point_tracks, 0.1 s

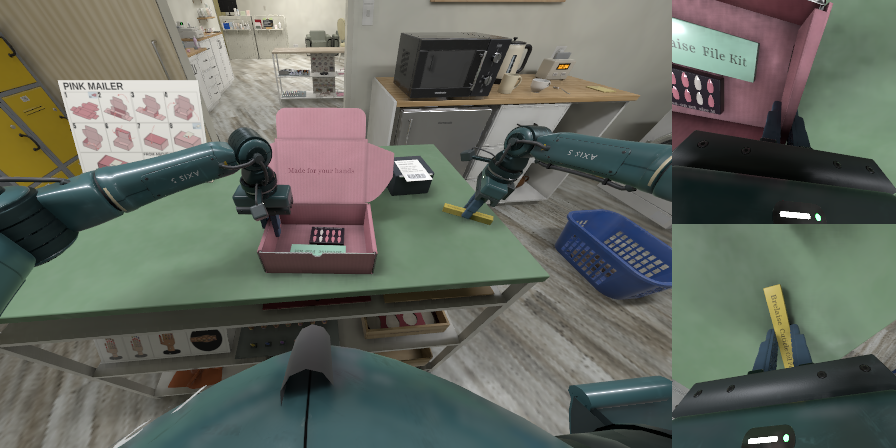R 365 -36 620, -15 64 75, 46 -63 63, 18. L -152 17 543, 0 71 70, -100 -1 1, 9. Base. Head -5 44. Camera 1287, 0 -72 -70
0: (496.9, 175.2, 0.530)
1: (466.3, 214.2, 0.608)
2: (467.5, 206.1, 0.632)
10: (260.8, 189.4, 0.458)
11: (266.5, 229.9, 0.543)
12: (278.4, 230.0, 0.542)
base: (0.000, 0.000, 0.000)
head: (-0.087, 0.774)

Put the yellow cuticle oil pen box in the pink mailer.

0: (500.7, 167.7, 0.512)
1: (468.8, 206.8, 0.596)
2: (469.6, 202.6, 0.609)
10: (260.8, 189.2, 0.458)
11: (268.3, 229.8, 0.542)
12: (276.5, 229.8, 0.542)
head: (-0.084, 0.774)
